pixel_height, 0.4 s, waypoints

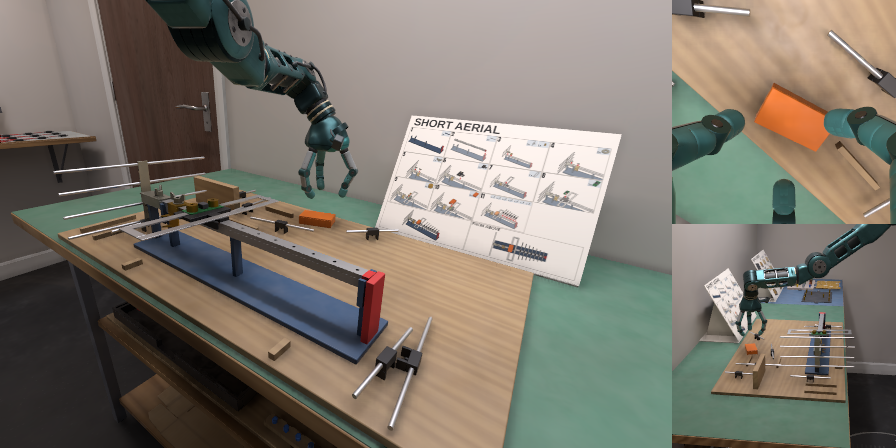R -15 214 736, 0 100 0, -97 0 26, 66, tips 0 -41 153, 36 21 153, -35 20 152. Base. Camera 315, 2 38 93, 100 -5 0

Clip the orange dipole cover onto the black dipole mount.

R322211042500498500501t500500500i500500500m499500500
